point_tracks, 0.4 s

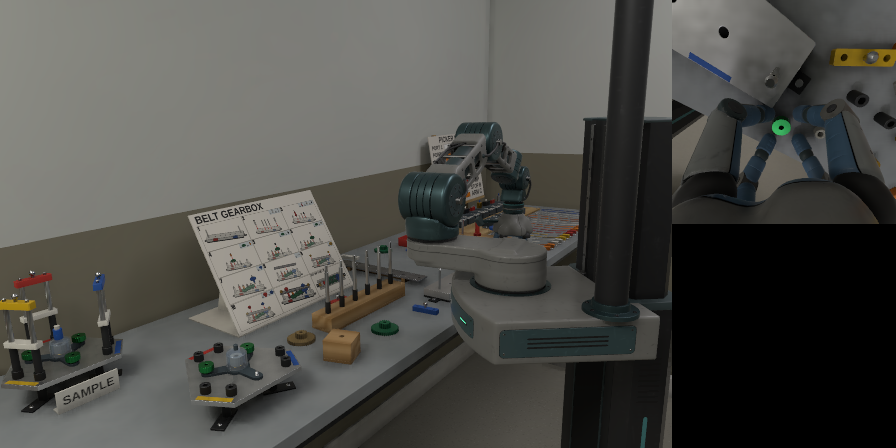R 525 121 1561, 4 98 21, 78 -17 60, 40, tips 0 -30 157, 29 0 158, 0 29 157, -29 0 158. Base. Camera 492, -4 -98 -22
0: (511.7, 224.4, 1.535)
1: (504.7, 265.7, 1.543)
2: (516.3, 261.4, 1.578)
3: (0.000, -0.030, 0.157)
4: (0.029, 0.000, 0.158)
5: (0.000, 0.029, 0.157)
6: (-0.029, 0.000, 0.158)
base: (0.000, 0.000, 0.000)

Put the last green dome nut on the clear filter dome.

0: (511.7, 224.4, 1.535)
1: (506.0, 265.3, 1.547)
2: (515.1, 261.9, 1.575)
3: (0.000, -0.022, 0.157)
4: (0.021, 0.000, 0.158)
5: (0.000, 0.023, 0.157)
6: (-0.019, 0.000, 0.158)
